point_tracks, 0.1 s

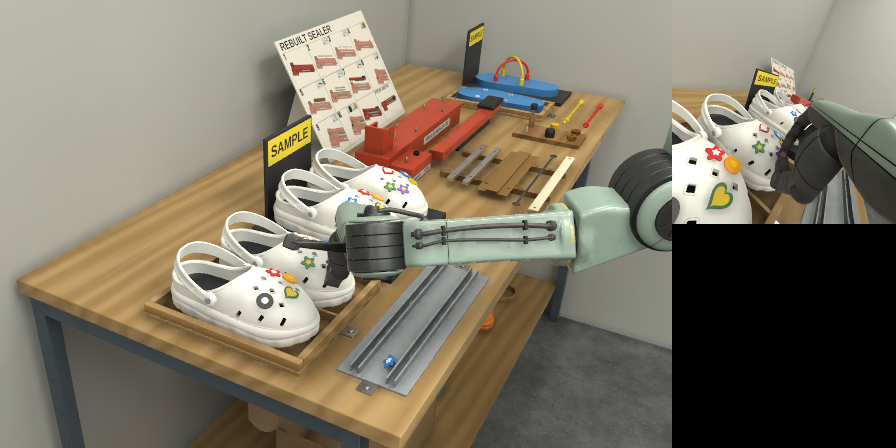R 0 61 1116, -23 58 78, 19 -76 62, 6, tips 23 37 129, 25 70 131, 8 53 81, -14 50 71. Base. Camera 644, 2 -88 -47
0: (354.6, 216.8, 1.023)
1: (333.4, 269.1, 1.108)
2: (336.6, 255.8, 1.125)
3: (0.023, 0.037, 0.129)
4: (0.025, 0.070, 0.131)
5: (0.008, 0.053, 0.081)
6: (-0.014, 0.050, 0.071)
base: (0.000, 0.000, 0.000)

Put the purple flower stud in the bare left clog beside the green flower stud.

0: (354.3, 216.7, 1.029)
1: (329.8, 267.4, 1.114)
2: (332.1, 257.4, 1.127)
3: (0.023, 0.040, 0.128)
4: (0.025, 0.068, 0.129)
